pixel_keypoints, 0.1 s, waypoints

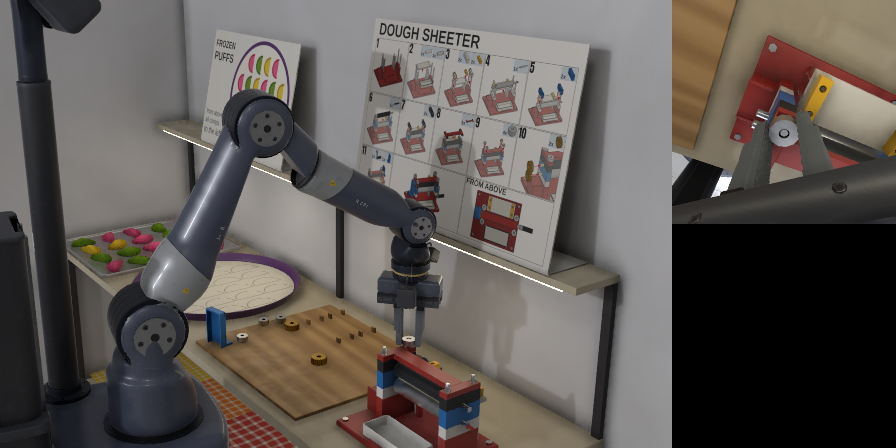R 133 208 1671, 0 95 31, 97 7 -24, 24. Base. Camera 1669, 0 -95 -31

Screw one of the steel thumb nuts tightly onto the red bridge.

R573577500567662506576674494 B500501500
